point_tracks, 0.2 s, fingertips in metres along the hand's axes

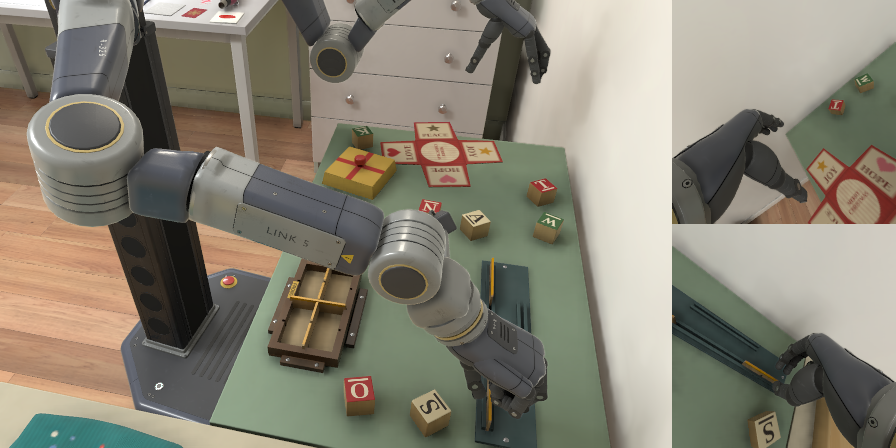R 182 194 655, 1 76 65, 98 13 -16, 16, tips 15 31 124, 23 63 126, 6 63 125, -10 40 66, -21 39 60. L 304 -276 1027, 0 76 65, -95 -21 25, 96, tips 15 12 123, 21 -106 124, 4 -106 125, -13 -107 122, -28 -104 102. Base. Camera 626, -1 -76 -65
0: (513.4, 323.6, 0.577)
1: (476.8, 388.2, 0.658)
2: (509.1, 393.9, 0.652)
3 thumb: (0.015, 0.031, 0.124)
4 index: (0.023, 0.063, 0.126)
5 middle: (0.006, 0.063, 0.125)
6 ring: (-0.010, 0.040, 0.066)
7 little: (-0.021, 0.039, 0.060)
10: (516.4, 3.1, 0.949)
11: (470.7, 65.9, 1.041)
12: (536.1, 74.8, 1.012)
13 thumb: (0.015, 0.012, 0.123)
14 index: (0.021, -0.106, 0.124)
15 middle: (0.004, -0.106, 0.125)
16 ring: (-0.013, -0.107, 0.122)
17 little: (-0.028, -0.104, 0.102)
base: (0.000, 0.000, 0.000)

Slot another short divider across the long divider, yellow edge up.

0: (511.8, 330.7, 0.585)
1: (475.8, 394.2, 0.666)
2: (507.9, 400.1, 0.659)
4 index: (0.023, 0.062, 0.126)
6 ring: (-0.010, 0.040, 0.065)
10: (516.3, 3.0, 0.949)
11: (470.7, 65.9, 1.041)
12: (536.1, 74.8, 1.012)
